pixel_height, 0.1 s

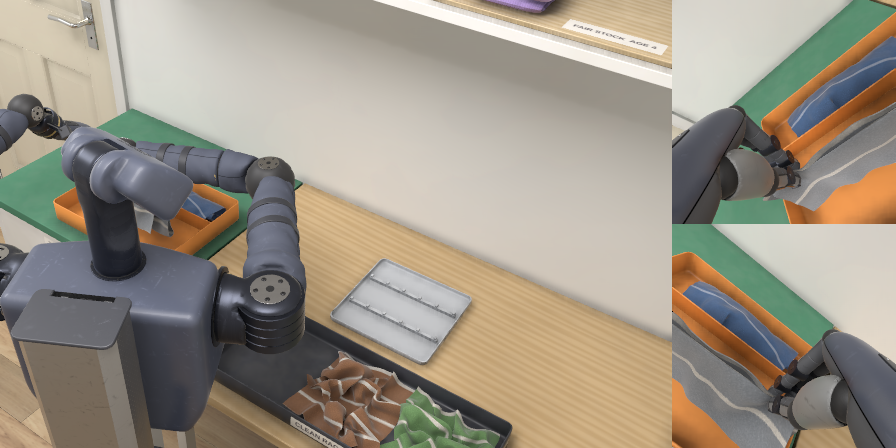R -367 1025 1357, -7 99 9, 43 -5 90, 0, tips 15 39 125, 21 50 126, 3 49 125, -13 47 122, -28 49 109. L -549 1025 1477, 3 100 4, -58 5 -81, 0, tips 16 -40 126, 22 -53 126, 9 -51 127, -12 -47 121, -28 -49 109. Camera 1183, 3 62 78, 100 -5 0

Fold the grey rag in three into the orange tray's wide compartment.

R154199147500500500500t504536482i497480491m502491495r500500500l500500500 L088166147501500500500t503460481i497521491m496513493r500500500l500500500
